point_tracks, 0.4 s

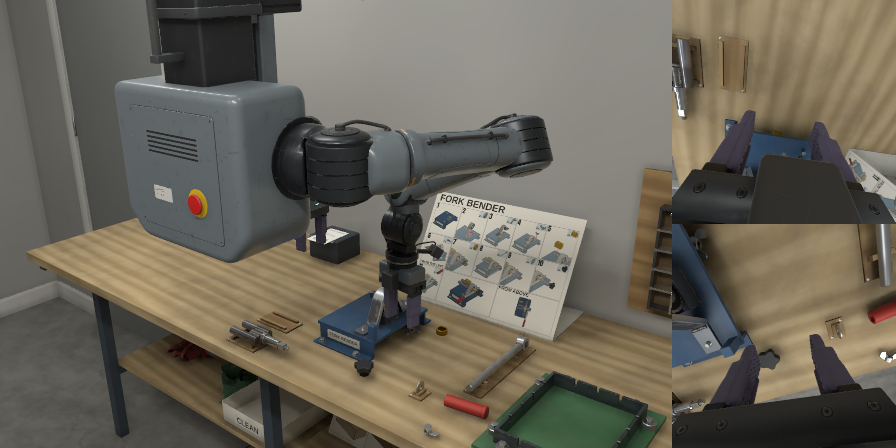R 143 199 1470, 3 94 34, 63 24 -74, 56. L -64 47 1751, 3 94 33, 66 -27 70, 63. Base. Camera 818, -3 -94 -34
0: (401.0, 263.9, 1.429)
1: (388.8, 308.9, 1.498)
2: (413.6, 320.9, 1.442)
10: (308.1, 196.8, 1.711)
11: (321.1, 236.6, 1.781)
12: (299.0, 245.9, 1.722)
base: (0.000, 0.000, 0.000)

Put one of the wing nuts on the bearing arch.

0: (413.0, 295.3, 1.348)
1: (400.8, 340.8, 1.418)
2: (424.8, 356.1, 1.358)
10: (308.2, 196.7, 1.711)
11: (321.2, 236.4, 1.781)
12: (299.1, 245.8, 1.722)
